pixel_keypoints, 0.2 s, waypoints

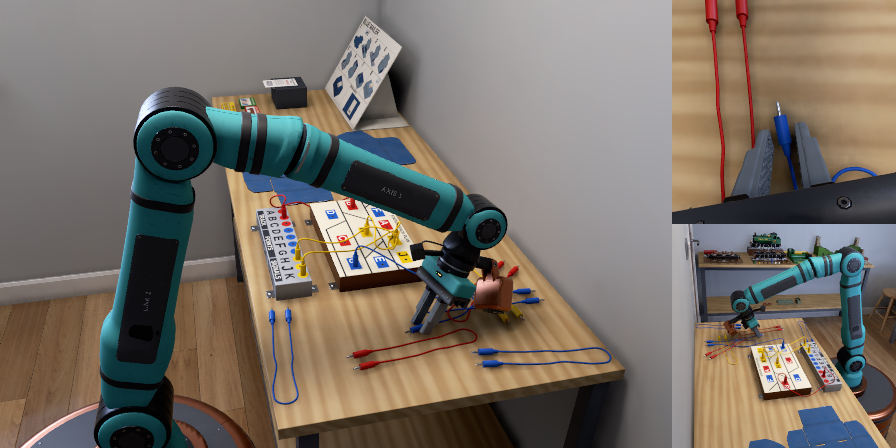R 165 189 1234, -41 87 27, -44 -45 78, 22. Camera 1604, 1 -86 -51

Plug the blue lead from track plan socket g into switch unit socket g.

R614568500588652507582643494
